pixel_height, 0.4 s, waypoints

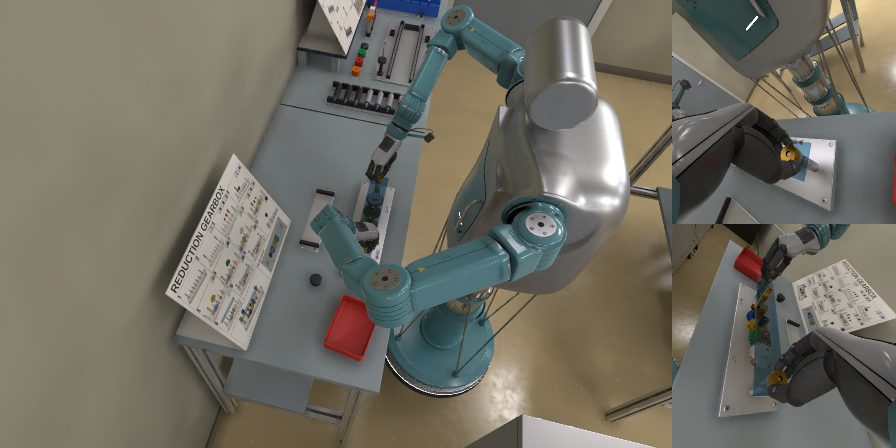R 191 1076 921, 1 100 0, -72 1 -69, 19, tips 14 29 125, 22 64 126, 4 63 125. L 126 1078 650, 1 100 0, -85 0 -53, 19, tips 14 -29 124, 21 -64 126, 3 -61 125. Base. Camera 1180, 4 82 56, 100 -5 0

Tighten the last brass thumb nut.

R379175103501591501486t505514496i499490497m500498499 L361251102500590501485t502491498i499509498m500504499 B500499500
